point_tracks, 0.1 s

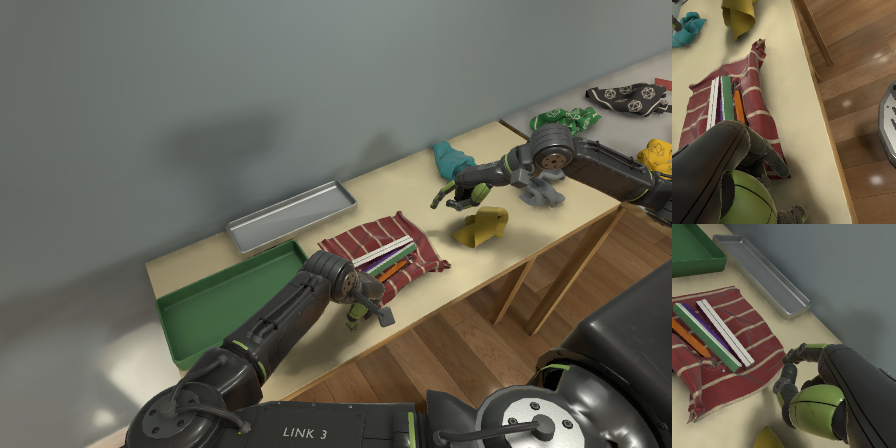R 277 -22 869, -7 77 63, -82 -41 41, 0, tips 33 78 95, 29 110 121, 5 40 64, -10 38 59, -22 37 55. L 51 190 796, -10 76 64, -66 43 -62, 18, tips 15 -23 124, 15 -69 126, 6 -43 74, -10 -40 66, -21 -39 60. Base. Camera 1515, -2 -68 -74
0: (478.8, 165.0, 0.793)
1: (466.6, 214.6, 0.865)
2: (457.9, 210.9, 0.873)
3: (0.033, 0.078, 0.095)
4: (0.029, 0.110, 0.121)
5: (0.005, 0.040, 0.064)
6: (-0.010, 0.038, 0.059)
7: (-0.022, 0.037, 0.055)
10: (369.7, 277.6, 0.720)
11: (354.6, 324.0, 0.785)
12: (366.4, 313.0, 0.808)
13: (0.015, -0.023, 0.124)
14: (0.015, -0.069, 0.126)
15: (0.006, -0.043, 0.074)
16: (-0.010, -0.040, 0.066)
17: (-0.021, -0.039, 0.060)
base: (0.000, 0.000, 0.000)

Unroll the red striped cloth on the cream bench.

0: (478.7, 165.0, 0.793)
1: (466.6, 214.6, 0.865)
2: (457.9, 210.9, 0.873)
6: (-0.010, 0.037, 0.059)
10: (373.2, 281.4, 0.715)
11: (357.8, 328.2, 0.779)
12: (369.8, 317.0, 0.803)
13: (0.015, -0.024, 0.124)
14: (0.014, -0.070, 0.125)
16: (-0.010, -0.041, 0.066)
